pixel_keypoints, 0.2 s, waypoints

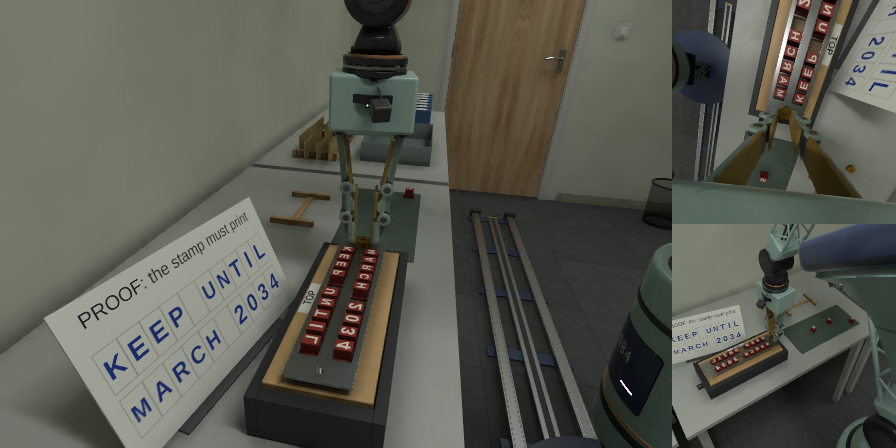R 46 5 690, -3 90 43, -100 -6 6, 23. Base. Camera 413, 3 -90 -43

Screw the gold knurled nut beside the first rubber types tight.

R535399491537513472525499512 B500499500
